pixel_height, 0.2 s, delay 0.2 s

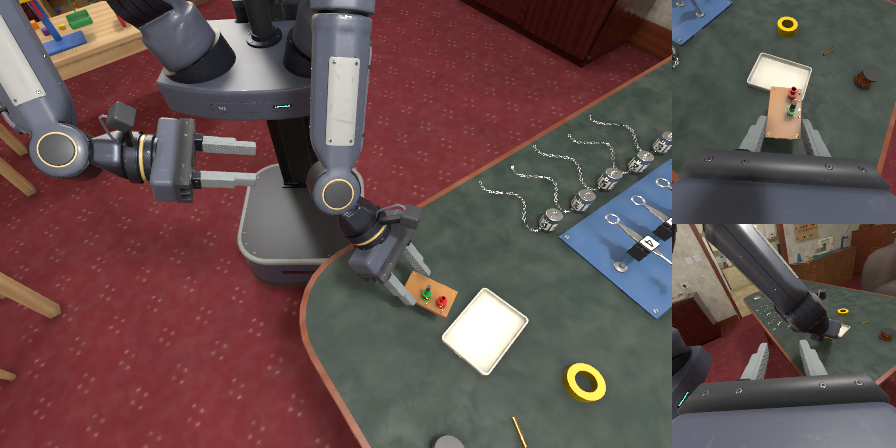R -156 395 375, 95 29 13, 10 13 -99, 44. L 90 581 265, 55 77 -33, -51 0 -86, 49. Camera 660, -6 83 56, 100 7 0

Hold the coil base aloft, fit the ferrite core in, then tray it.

R279173245495503511500 L414275088500549500491
